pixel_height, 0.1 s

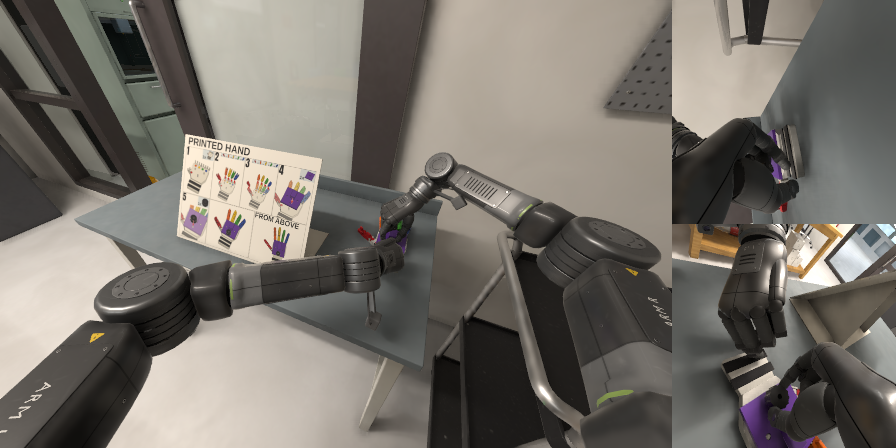R 172 427 473, 0 100 0, -97 0 -23, 13, tips 15 29 124, 15 68 125, 7 45 63, -10 42 56, -22 42 51. L 121 447 408, -16 69 70, -97 1 -23, 5, tips 15 -32 125, 15 -61 125, 6 -44 74, -10 -40 66, -21 -40 60. Base. Head -14 32. Camera 471, 2 62 78, 100 -3 0

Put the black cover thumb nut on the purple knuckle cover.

R391239041500500500487t501514497i502488497m500499500r500500500l501499501 L375261020499500501501t501500500i500498501m500500500r500500500l500500500 B500500500
